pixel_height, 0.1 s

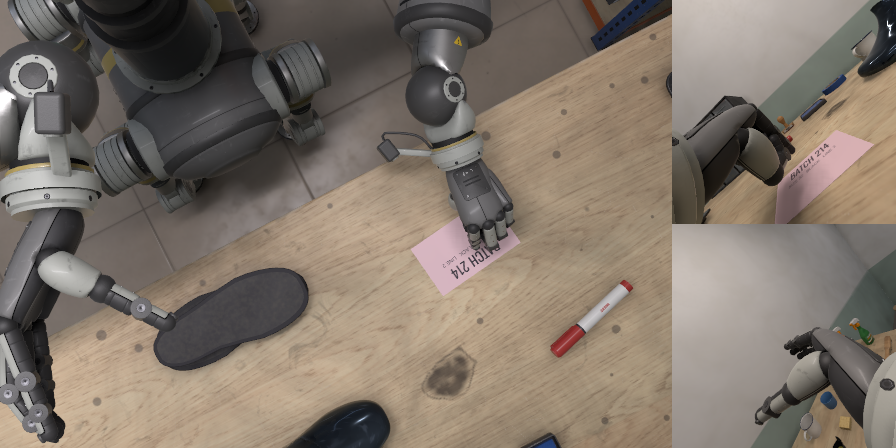R -153 494 -69, 69 0 -72, -71 -16 -69, 81, tips 13 -10 103, 18 89 104, 3 90 105, -11 90 102, -24 88 86. L 181 958 29, 26 76 -59, -30 65 70, 0, tips 17 -36 68, 15 -37 103, 5 -37 62, -8 -33 56, -19 -32 50. Camera 998, 0 100 6, 100 0 0

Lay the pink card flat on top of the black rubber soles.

R104371504 L477244041t501500500i500498500m500500500r500500500l500500500
